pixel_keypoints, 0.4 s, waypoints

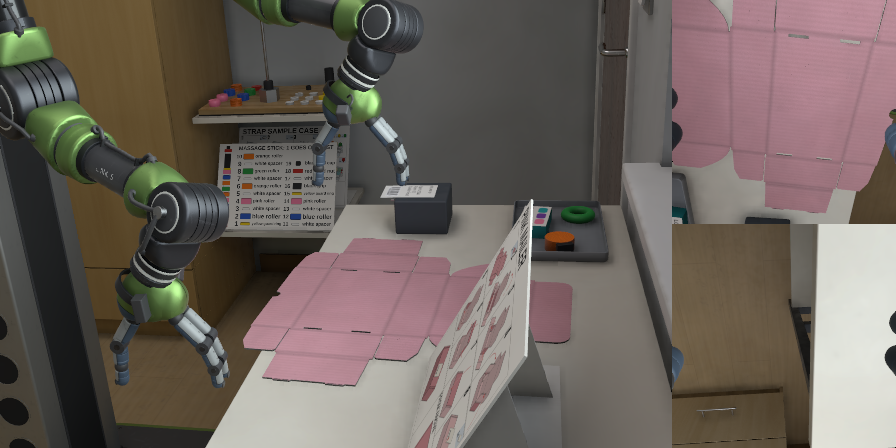R -218 196 1095, 13 92 37, 98 -6 -19, 120, tips 0 -69 146, 12 68 147, -12 68 147. L 37 -76 1299, 12 94 33, -96 1 30, 121, tips 0 70 146, 12 -68 147, -12 -68 147. Base. Camera 1390, -8 -93 -36

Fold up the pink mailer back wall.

R346556518346684514419645532t500518500i500482500m500482500 L552307537542424528599411514t500482500i500518500m500518500 B500500500
